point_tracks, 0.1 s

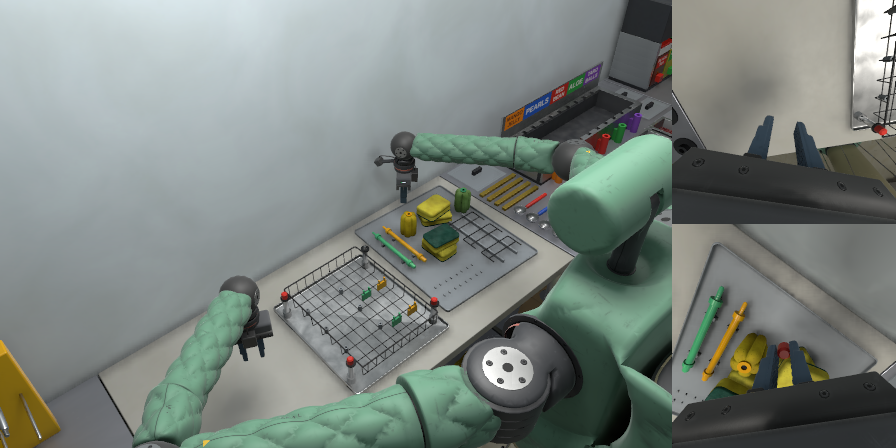R 227 -90 2008, 6 75 66, 11 -66 74, 17. L -200 313 1448, 6 75 66, 97 -20 14, 30. Base. Camera 2171, -6 -75 -66
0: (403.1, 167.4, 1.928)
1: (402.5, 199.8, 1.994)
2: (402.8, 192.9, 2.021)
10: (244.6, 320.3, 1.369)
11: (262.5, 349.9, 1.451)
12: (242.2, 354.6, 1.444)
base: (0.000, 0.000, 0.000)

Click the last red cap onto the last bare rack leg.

0: (395.3, 171.8, 1.885)
1: (395.0, 203.2, 1.957)
2: (395.2, 199.4, 1.972)
10: (244.6, 320.3, 1.369)
11: (262.5, 349.8, 1.451)
12: (242.2, 354.5, 1.444)
